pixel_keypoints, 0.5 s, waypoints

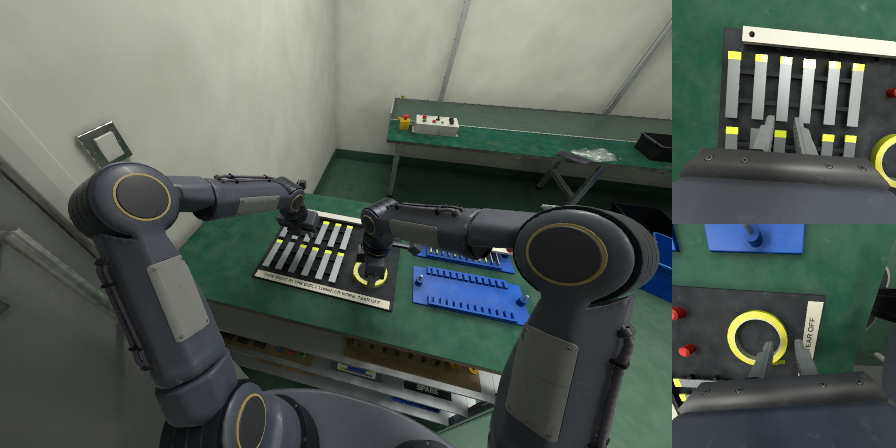R 97 145 680, 0 71 70, -12 70 -71, 30. L -98 29 789, 9 44 89, 96 19 -19, 27. Base. Camera 635, 0 -72 -70

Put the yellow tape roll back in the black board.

R540531492535560497535588488 L436508456455535462442530462 B500500500
